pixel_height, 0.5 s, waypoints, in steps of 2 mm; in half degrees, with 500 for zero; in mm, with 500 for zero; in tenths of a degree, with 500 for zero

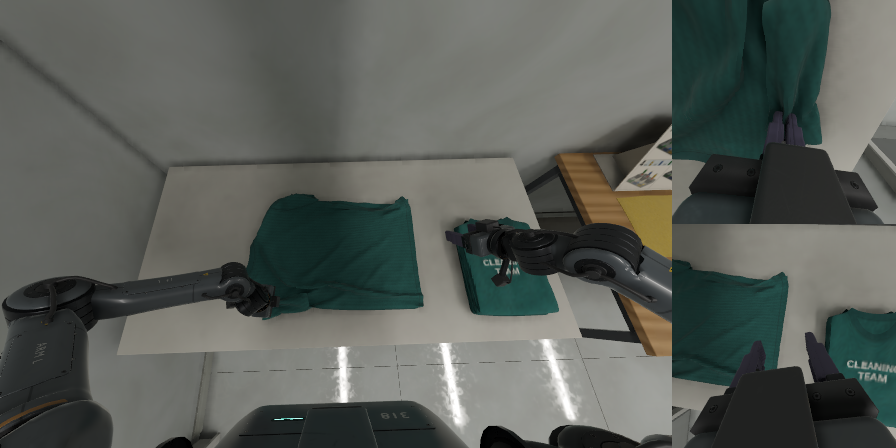R 349 591 204, -14 86 48, 96 -1 29, 59. L -226 841 30, 0 100 0, -7 0 -100, 7. Base. Camera 866, 0 93 36, 100 0 0

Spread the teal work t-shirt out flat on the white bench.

R460232137 L271301012500500500521 B500500500
